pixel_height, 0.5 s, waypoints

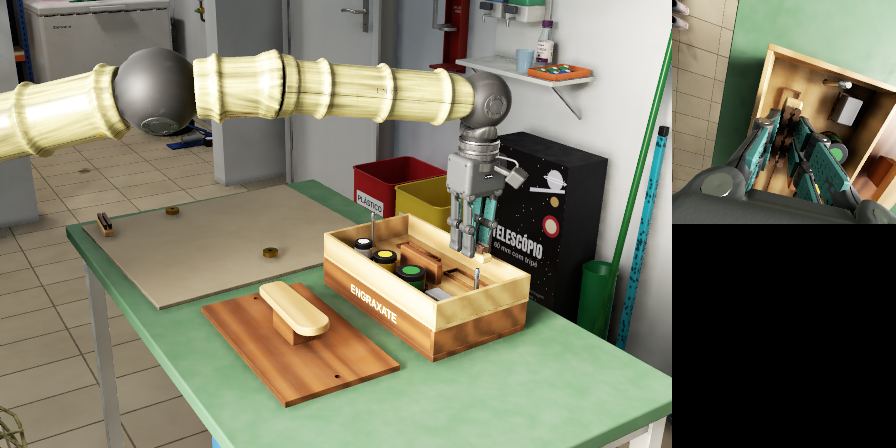R 219 499 1168, -2 100 -1, -85 -2 -53, 21. Camera 633, 0 37 93, 100 0 0

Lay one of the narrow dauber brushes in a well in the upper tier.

R468266088500501500490
